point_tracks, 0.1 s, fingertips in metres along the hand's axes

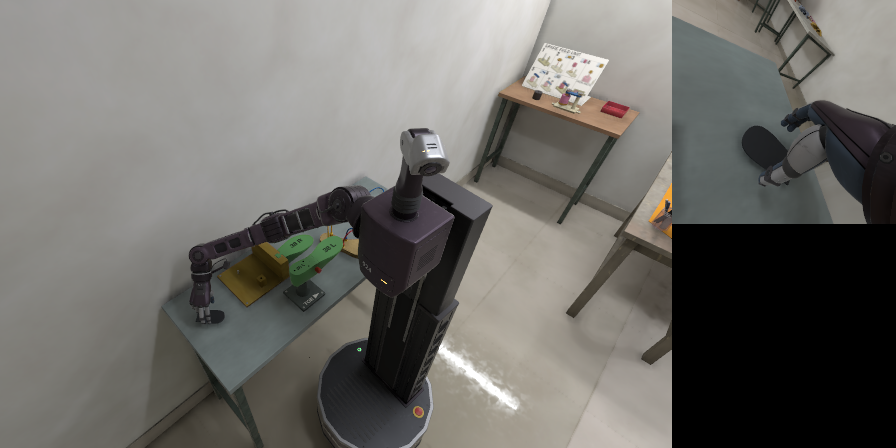R -427 293 1260, -2 74 67, 3 67 -74, 69, tips 13 -1 105, 20 81 106, 6 81 106, -9 34 55, -18 33 50. Base. Camera 1939, 2 -72 -70
0: (200.7, 287.6, 1.179)
1: (211.5, 298.8, 1.293)
2: (205.7, 321.2, 1.227)
3 thumb: (0.013, -0.001, 0.105)
4 index: (0.020, 0.081, 0.106)
5 middle: (0.006, 0.081, 0.106)
6 ring: (-0.009, 0.034, 0.055)
7 little: (-0.018, 0.033, 0.050)
base: (0.000, 0.000, 0.000)

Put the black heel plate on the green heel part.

0: (202.0, 291.7, 1.193)
1: (212.4, 302.9, 1.305)
2: (207.1, 324.1, 1.243)
3 thumb: (0.013, 0.002, 0.106)
4 index: (0.020, 0.079, 0.106)
5 middle: (0.006, 0.079, 0.105)
6 ring: (-0.009, 0.034, 0.053)
7 little: (-0.018, 0.033, 0.048)
